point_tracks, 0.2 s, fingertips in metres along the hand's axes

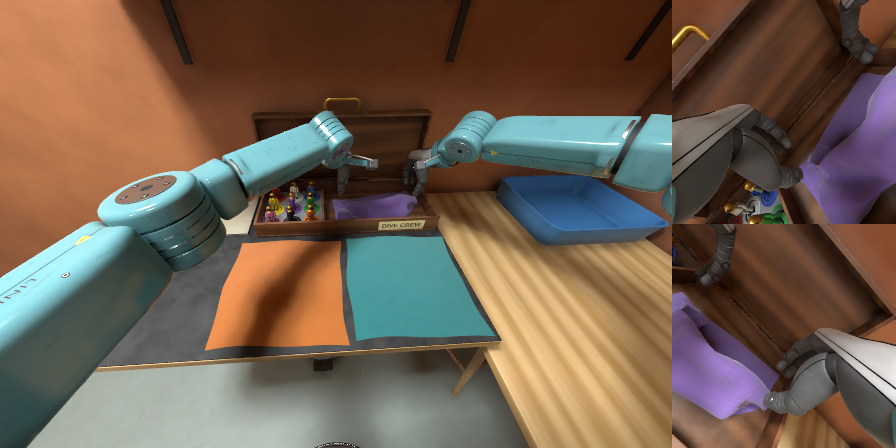R 212 -107 624, -1 66 75, -18 -74 64, 36, tips 15 21 125, 21 72 125, 4 72 125. L 18 -107 624, 1 66 75, -13 75 -65, 31, tips 15 -24 124, 21 -70 126, 4 -70 125. Base. Head -3 43. Camera 426, 0 -73 -68
0: (424.3, 145.2, 0.534)
1: (415.2, 191.3, 0.606)
2: (407.2, 178.6, 0.643)
3 thumb: (0.015, 0.021, 0.125)
4 index: (0.021, 0.072, 0.125)
5 middle: (0.004, 0.072, 0.125)
10: (342.1, 145.0, 0.533)
11: (340.6, 190.6, 0.607)
12: (342.6, 178.9, 0.641)
13 thumb: (0.015, -0.024, 0.124)
14 index: (0.021, -0.070, 0.126)
15 middle: (0.004, -0.070, 0.125)
base: (0.000, 0.000, 0.000)
head: (-0.051, 0.750)

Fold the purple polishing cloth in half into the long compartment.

0: (425.8, 139.3, 0.528)
1: (416.6, 187.1, 0.598)
2: (408.0, 174.8, 0.635)
3 thumb: (0.015, 0.020, 0.124)
4 index: (0.021, 0.073, 0.125)
10: (341.6, 139.4, 0.527)
11: (340.3, 186.8, 0.598)
12: (342.1, 175.7, 0.632)
15 middle: (0.004, -0.069, 0.125)
head: (-0.051, 0.747)
